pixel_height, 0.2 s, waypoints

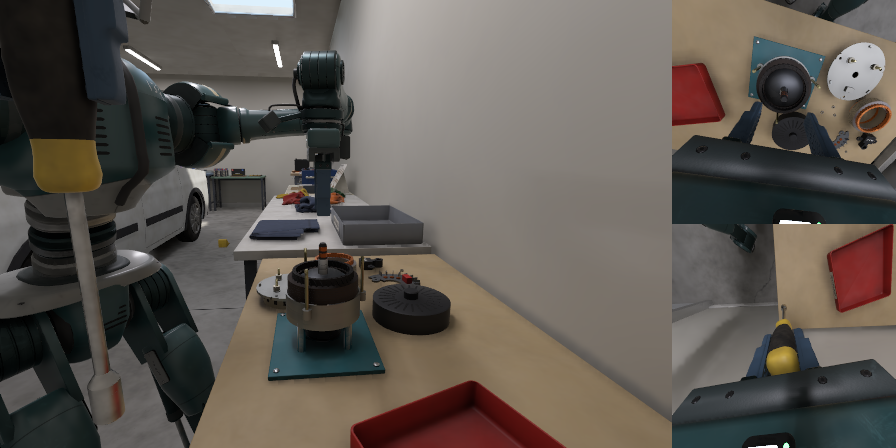R -126 -38 156, 0 100 1, 96 0 29, 29. L -23 76 551, 0 100 1, -11 -1 99, 60. Base. Camera 327, 0 19 98, 100 0 0

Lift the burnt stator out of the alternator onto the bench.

R052070365500500500471 L321207246 B500500500
